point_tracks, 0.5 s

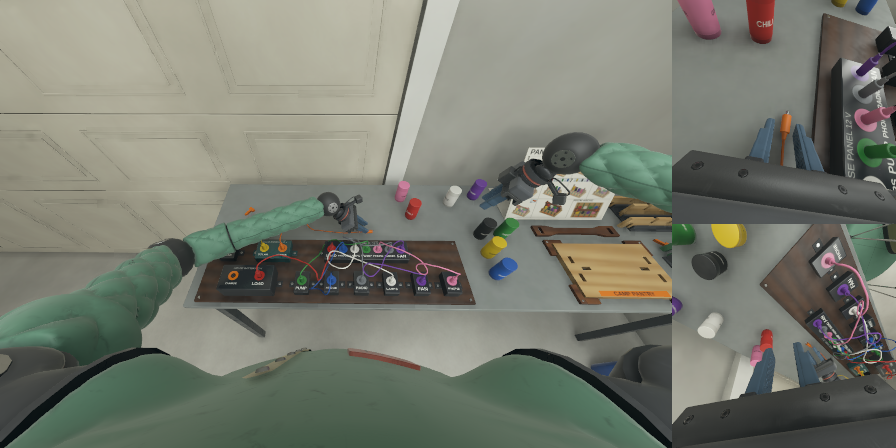R 446 -68 678, -29 41 86, -51 70 -50, 27. L 119 12 948, 71 40 58, 2 81 -58, 27. Base. Head 0 54. Camera 815, 0 -58 -81
0: (527.0, 176.6, 0.574)
1: (487.1, 195.1, 0.690)
2: (484.2, 205.4, 0.666)
10: (343.8, 213.6, 0.878)
11: (364.2, 230.6, 0.934)
12: (363.2, 221.3, 0.961)
base: (0.000, 0.000, 0.000)
head: (0.002, 0.944)

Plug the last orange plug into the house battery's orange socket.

0: (526.9, 176.5, 0.574)
1: (487.0, 195.0, 0.689)
2: (484.2, 205.3, 0.666)
10: (347.4, 217.2, 0.894)
11: (367.3, 233.4, 0.951)
12: (366.1, 224.2, 0.978)
head: (0.001, 0.942)
